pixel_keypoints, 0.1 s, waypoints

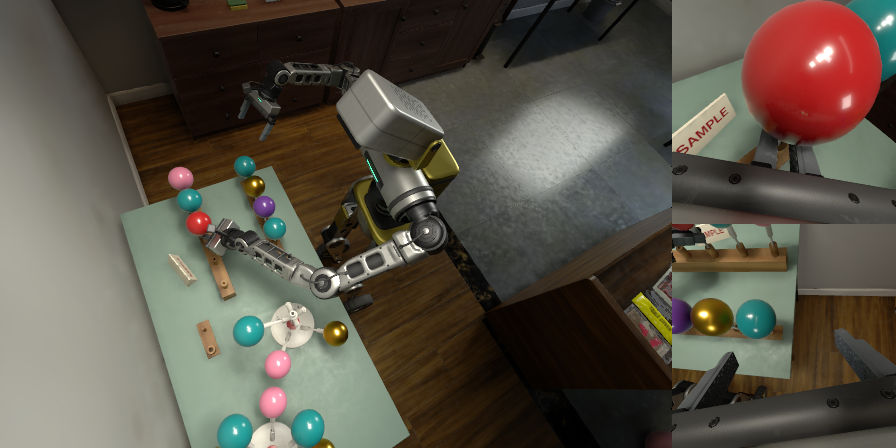R -296 -345 1181, -53 66 53, -67 -71 22, 110. L -448 28 1128, -85 -14 51, 39 -80 45, 13. Base. Camera 1207, 16 -43 -89

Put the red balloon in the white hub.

R430310499 L392519499369507497366515502 B500500500
